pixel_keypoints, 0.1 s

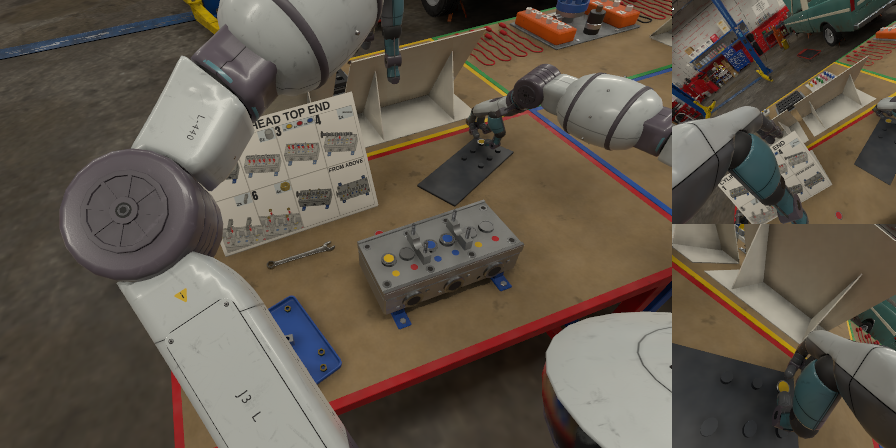R 442 -249 1176, 10 68 73, -43 -63 65, 13, tips 24 35 133, 26 82 135, 9 54 93. L 72 -298 692, 9 67 73, 32 68 -66, 119, tips 22 14 152, 30 -130 154, 6 -130 154. Base. Camera 752, -9 -67 -73

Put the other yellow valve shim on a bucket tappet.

R652324501649382499639372504t500500500i500500500m500500499 L538140500 B500500500
